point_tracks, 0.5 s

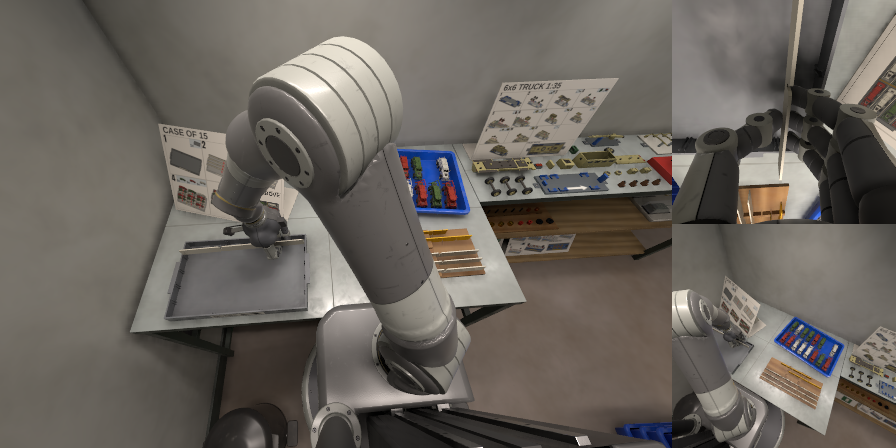R -184 63 798, 11 44 89, -11 -89 45, 0, tips 0 -12 175, 30 11 178, 0 10 178, -30 9 178. Base. Head -5 57. Camera 770, 0 -54 -84
0: (262.9, 226.8, 0.691)
1: (276.6, 246.1, 0.794)
2: (276.6, 240.2, 0.803)
3: (0.000, -0.012, 0.175)
4: (0.030, 0.011, 0.178)
5: (0.000, 0.010, 0.178)
6: (-0.030, 0.009, 0.178)
base: (0.000, 0.000, 0.000)
head: (-0.081, 1.001)

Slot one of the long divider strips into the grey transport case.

0: (265.1, 229.5, 0.700)
1: (276.8, 248.3, 0.802)
2: (276.8, 242.5, 0.811)
3: (0.000, -0.007, 0.173)
4: (0.030, 0.006, 0.176)
5: (0.000, 0.007, 0.177)
6: (-0.030, 0.006, 0.177)
